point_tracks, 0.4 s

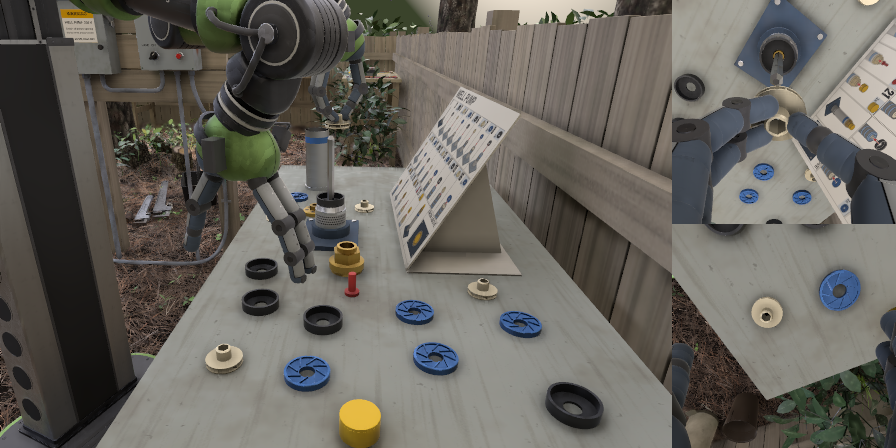R -102 31 516, -1 93 37, 91 16 -39, 126, tips 0 -75 146, 12 74 147, -12 74 147. L 6 -198 822, 0 93 38, 89 -17 42, 7, tips 0 11 145, 12 -12 146, -12 -15 146. Base. Camera 365, 1 -93 -37
0: (235.9, 143.2, 0.471)
1: (191.5, 238.9, 0.544)
2: (301.4, 263.6, 0.487)
3: (0.000, -0.075, 0.146)
4: (0.012, 0.074, 0.147)
5: (-0.012, 0.074, 0.147)
10: (338.5, 38.1, 0.777)
11: (345.1, 110.6, 0.828)
12: (331.5, 111.7, 0.816)
13: (0.000, 0.011, 0.145)
14: (0.012, -0.012, 0.146)
15: (-0.012, -0.015, 0.146)
base: (0.000, 0.000, 0.000)

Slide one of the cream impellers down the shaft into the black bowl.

0: (235.8, 143.1, 0.471)
1: (191.4, 238.9, 0.544)
2: (301.4, 263.4, 0.488)
10: (338.8, 37.9, 0.768)
11: (343.3, 111.4, 0.817)
12: (333.1, 112.1, 0.809)
13: (0.000, -0.001, 0.139)
14: (0.012, -0.002, 0.143)
15: (-0.012, -0.005, 0.143)
